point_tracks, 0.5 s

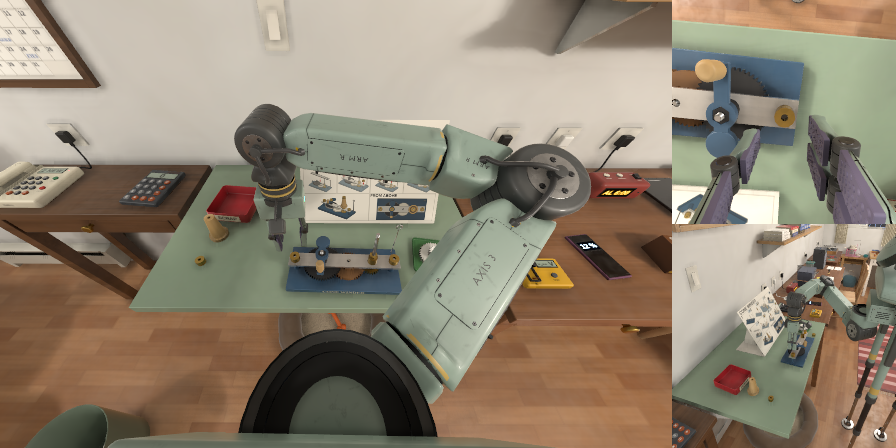R -102 33 511, 0 65 76, -100 5 -5, 42. Base. Head 1 49. Camera 543, 0 -66 -75
0: (280.7, 198.9, 0.420)
1: (303.8, 236.8, 0.513)
2: (276.4, 238.2, 0.510)
base: (0.000, 0.000, 0.000)
head: (0.015, 0.854)

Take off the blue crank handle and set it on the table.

0: (316.1, 203.4, 0.422)
1: (333.9, 241.3, 0.513)
2: (305.5, 240.8, 0.514)
head: (0.013, 0.854)
